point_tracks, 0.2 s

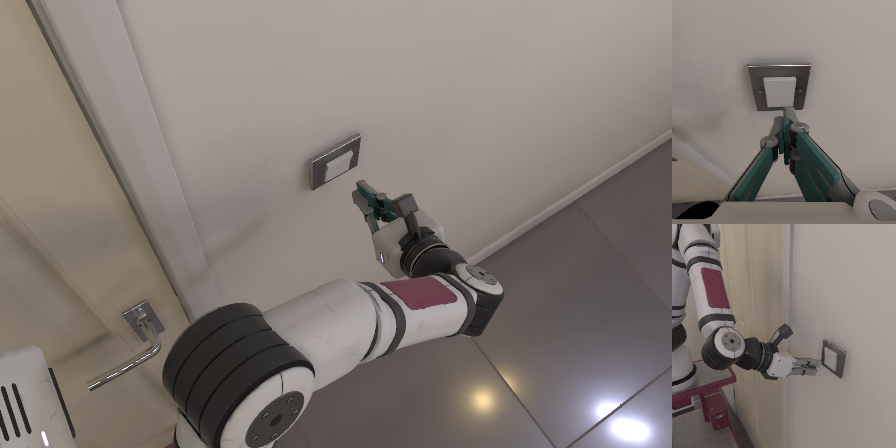R 40 -36 991, -47 -52 71, 86 -44 25, 0. Camera 2067, 4 -43 -90
0: (408.1, 242.3, 0.905)
1: (356.9, 200.8, 0.989)
2: (368.7, 194.9, 0.994)

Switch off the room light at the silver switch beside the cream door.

0: (406.4, 240.0, 0.907)
1: (355.9, 198.5, 0.990)
2: (367.7, 192.6, 0.995)
